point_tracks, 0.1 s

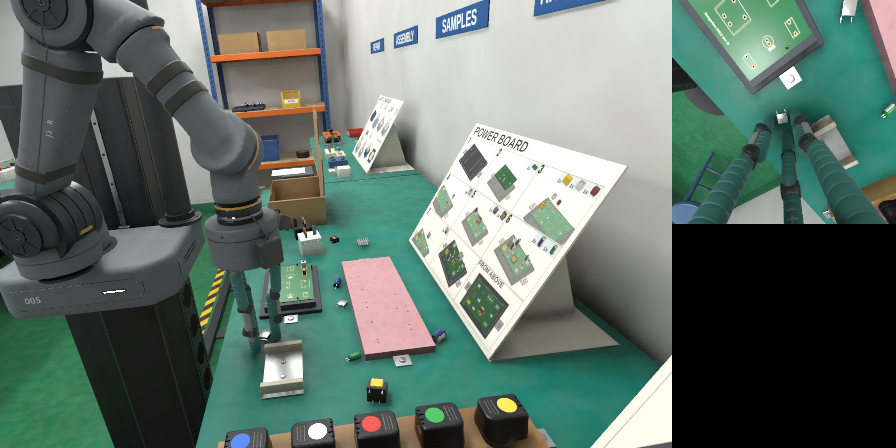R -118 174 628, 8 93 37, 97 -16 20, 29. Base. Camera 396, -7 -93 -36
0: (248.4, 266.0, 0.584)
1: (244.5, 336.8, 0.623)
2: (275.7, 330.2, 0.633)
base: (0.000, 0.000, 0.000)

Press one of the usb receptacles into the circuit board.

0: (248.1, 265.9, 0.584)
1: (244.3, 336.8, 0.623)
2: (275.5, 330.2, 0.633)
